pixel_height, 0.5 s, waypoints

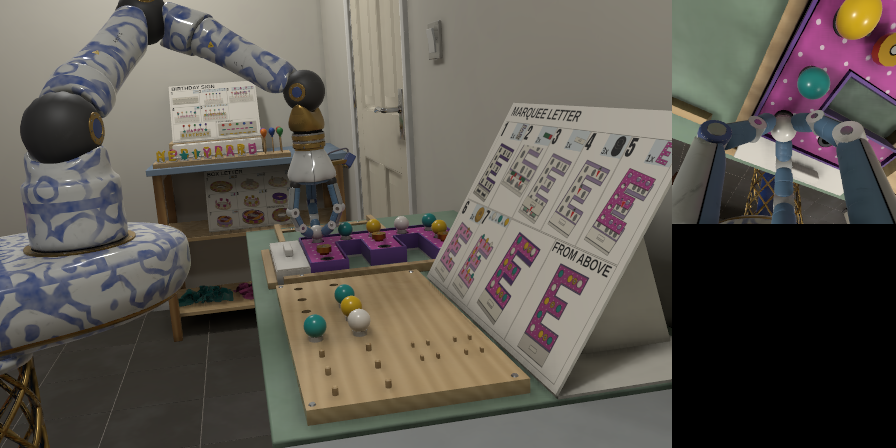R -55 267 1201, 1 100 1, 14 1 -99, 18, tips 0 -17 145, 15 8 145, -15 9 145. Base. Camera 304, -2 21 98, 100 7 0

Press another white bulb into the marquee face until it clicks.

R316228037500500500503t500499500i501500500m499501500 B500500500
